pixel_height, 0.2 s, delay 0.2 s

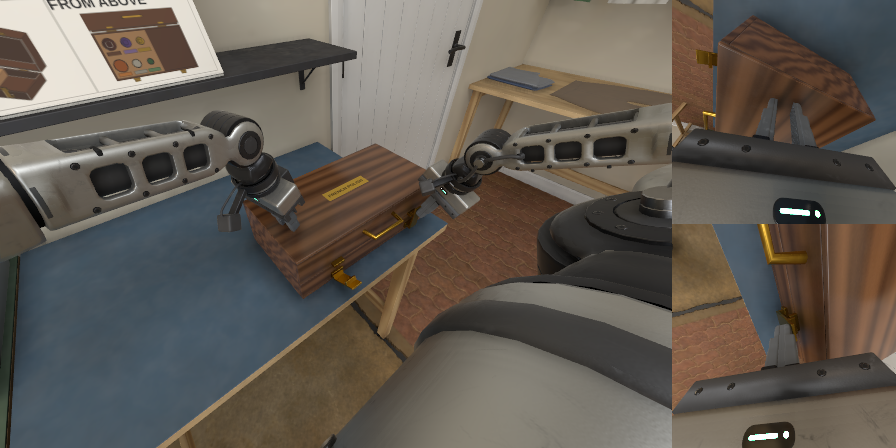R 206 415 459, -24 92 30, -58 -39 71, 0. L -95 356 366, 19 95 25, -80 0 60, 20. Base. Head -40 45. Camera 499, 0 71 71, 100 0 0

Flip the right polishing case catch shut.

R418208083502500502501 L289223133500500500501 B500500500
